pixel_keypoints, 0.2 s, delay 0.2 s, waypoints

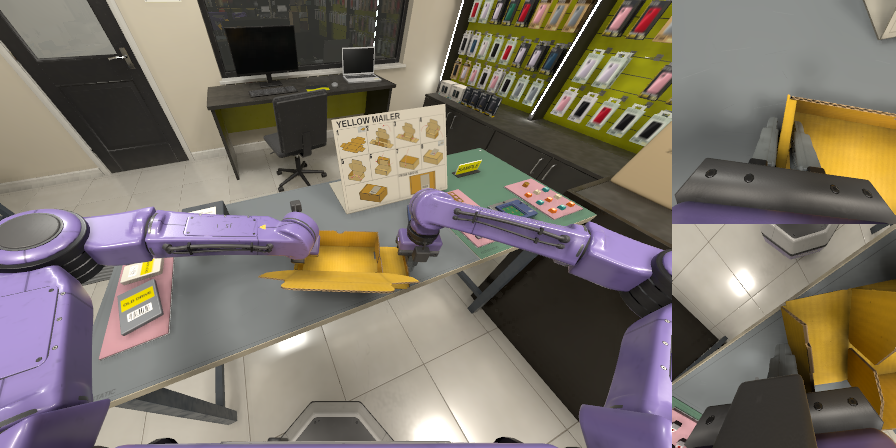R 201 113 617, 1 70 71, -100 -3 4, 0. L -96 73 639, -8 24 97, 99 9 6, 21. Base. Head 0 46. Camera 533, 0 -70 -72

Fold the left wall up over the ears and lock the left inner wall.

R586507476574552481564550478 L463530517472538515461537515 B500500500
